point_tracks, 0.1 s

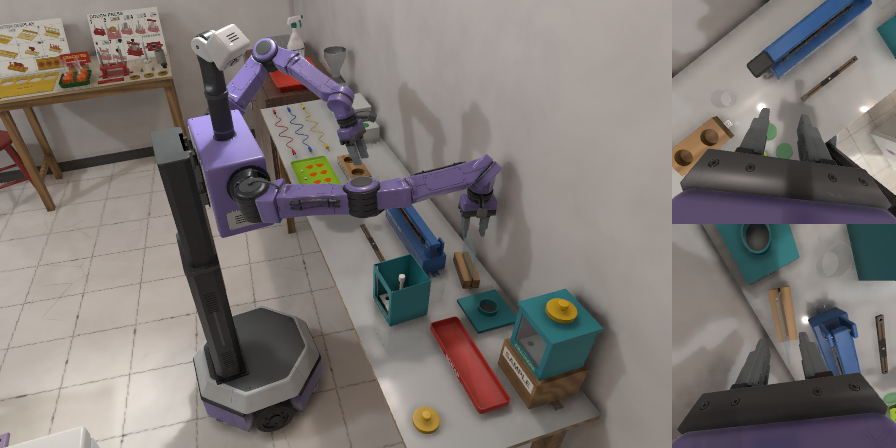R 402 21 1453, 4 78 63, -100 6 -1, 42. L 84 -225 1687, 33 84 44, -51 55 -66, 40. Base. Camera 1113, -4 -78 -62
0: (477.9, 197.1, 1.378)
1: (482.5, 229.7, 1.453)
2: (461.6, 230.9, 1.453)
10: (348.5, 124.6, 1.634)
11: (355.3, 161.2, 1.667)
12: (363.7, 153.1, 1.707)
base: (0.000, 0.000, 0.000)

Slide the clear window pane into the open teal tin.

0: (477.0, 203.4, 1.391)
1: (481.6, 235.4, 1.467)
2: (460.9, 236.6, 1.466)
10: (348.6, 124.6, 1.633)
11: (355.3, 161.3, 1.666)
12: (363.8, 153.2, 1.706)
